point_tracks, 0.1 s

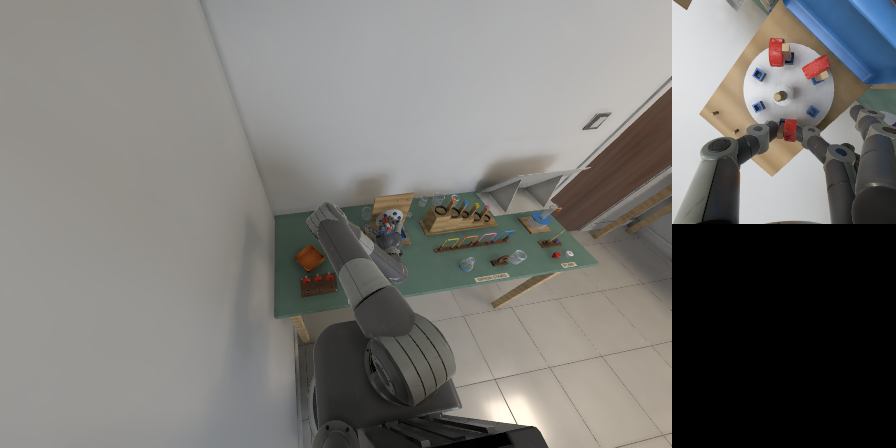R 245 -13 1081, 4 -74 67, -78 39 49, 6, tips 0 -18 174, 30 94 176, 0 12 175, -30 95 176. Base. Camera 998, 0 -62 -79
0: (388.6, 239.9, 1.001)
1: (388.1, 219.1, 1.074)
2: (383.3, 221.3, 1.087)
3: (0.000, -0.018, 0.174)
4: (0.030, 0.094, 0.176)
5: (0.000, 0.012, 0.175)
6: (-0.030, 0.095, 0.176)
base: (0.000, 0.000, 0.000)

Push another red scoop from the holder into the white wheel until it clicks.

0: (388.6, 239.8, 1.001)
1: (389.1, 218.6, 1.073)
2: (382.4, 221.7, 1.090)
3: (0.000, -0.024, 0.175)
4: (0.030, 0.102, 0.172)
5: (0.000, 0.020, 0.177)
6: (-0.030, 0.102, 0.173)
